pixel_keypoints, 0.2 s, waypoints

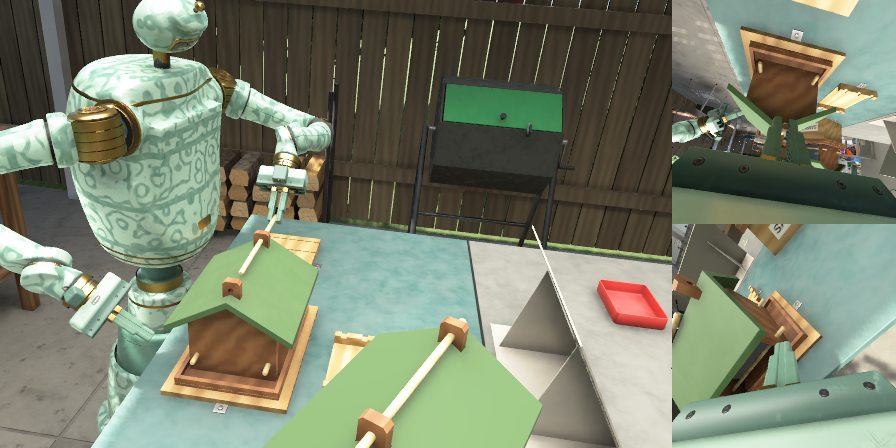R -350 204 1031, 80 58 15, -47 77 -42, 0. L -140 -14 1282, -15 91 -38, 99 11 -11, 8. Base. Camera 1608, 6 -90 -43

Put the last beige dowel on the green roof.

R254609499314655500308668500 L445425486440495486432494485 B500500500
